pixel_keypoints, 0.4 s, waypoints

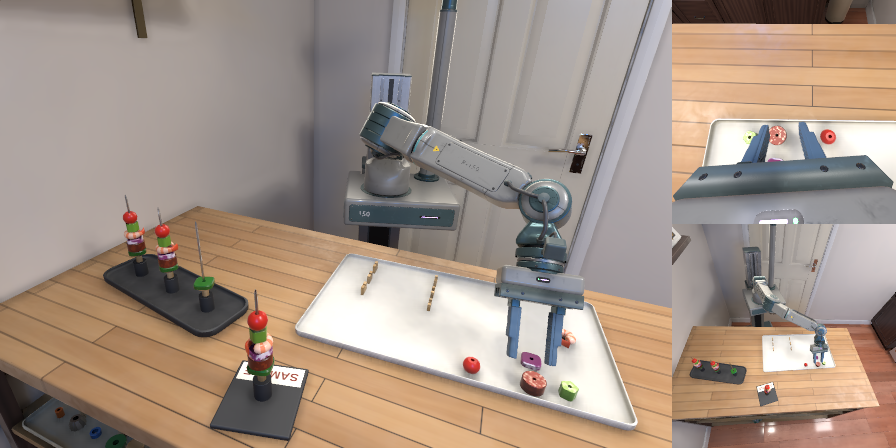R 286 189 565, -17 97 -15, -96 -14 22, 41. Camera 471, 3 -91 -42

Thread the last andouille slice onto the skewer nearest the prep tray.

R710573496726701493682688493
